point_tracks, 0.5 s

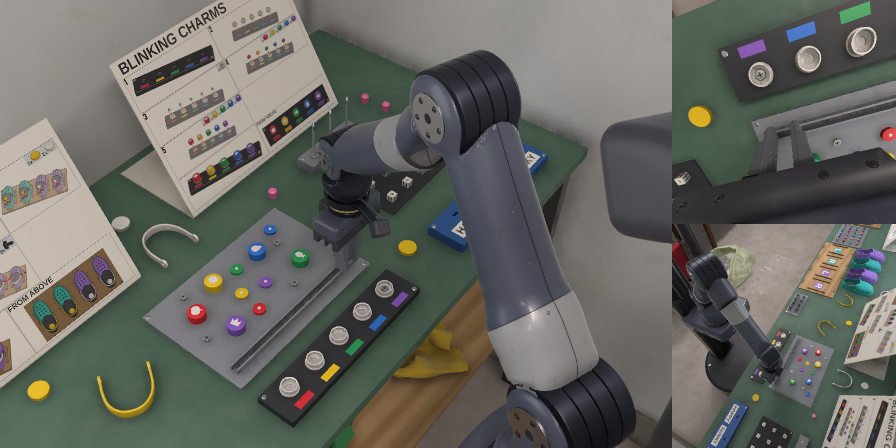R 19 55 1376, 1 71 71, -62 56 -55, 18. Base. Camera 1874, 0 -70 -71
0: (346.2, 203.6, 1.291)
1: (353.7, 250.2, 1.387)
2: (339.2, 263.8, 1.366)
base: (0.000, 0.000, 0.000)

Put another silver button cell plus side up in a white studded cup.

0: (286.8, 178.9, 1.332)
1: (297.9, 225.8, 1.427)
2: (283.0, 238.7, 1.406)
